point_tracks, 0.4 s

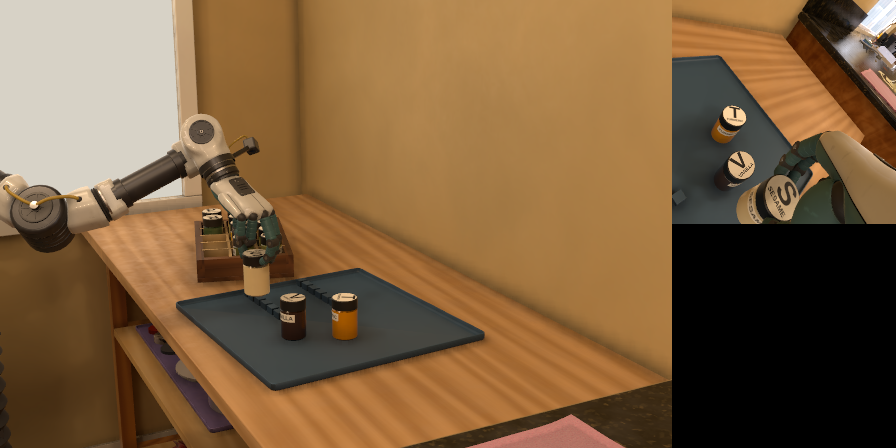R -140 52 1632, 2 97 26, 77 16 -62, 39, tips 15 20 124, 24 74 126, 6 74 125, -10 41 57, -22 41 52. Base. Camera 637, -1 -96 -26
0: (251.8, 185.6, 1.600)
1: (242.6, 249.9, 1.650)
2: (266.9, 255.8, 1.613)
3: (0.015, 0.020, 0.124)
4: (0.024, 0.074, 0.126)
5: (0.006, 0.074, 0.125)
6: (-0.010, 0.041, 0.057)
7: (-0.022, 0.041, 0.052)
base: (0.000, 0.000, 0.000)

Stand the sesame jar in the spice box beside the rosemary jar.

0: (239.1, 165.8, 1.709)
1: (233.5, 227.1, 1.755)
2: (250.1, 231.1, 1.727)
3: (0.016, 0.034, 0.122)
4: (0.023, 0.067, 0.125)
5: (0.006, 0.067, 0.124)
6: (-0.010, 0.043, 0.056)
